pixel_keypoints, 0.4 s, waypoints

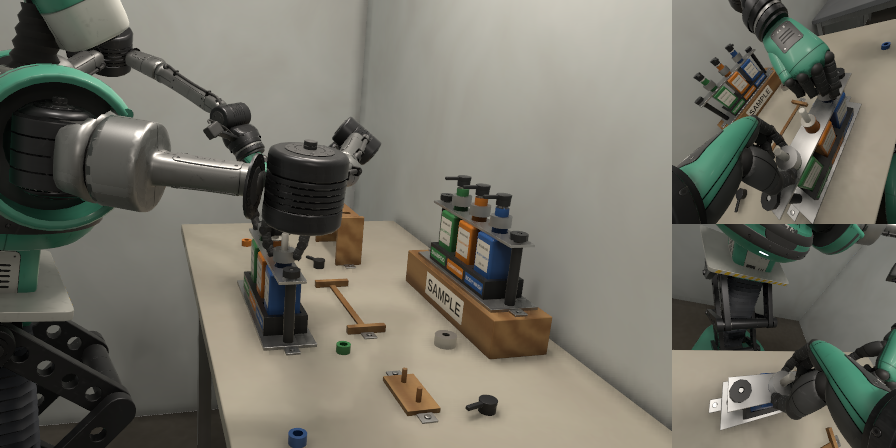R -88 45 1116, -9 99 14, -95 -13 28, 17, tips 14 24 124, 14 69 125, 7 43 69, -10 40 61, -21 40 55. L -129 2 1256, -11 98 15, -95 -15 29, 17, tips 15 -25 124, 17 -70 125, 6 -44 69, -9 -40 61, -21 -39 55. Base. Camera 1293, 6 -96 -27

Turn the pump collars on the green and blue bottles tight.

R456434496453541498443536502t503527491i504473491m500500496r500500496l500501497 L440409497429498503435503499t503474492i503526491m500500496r500500497l500499497
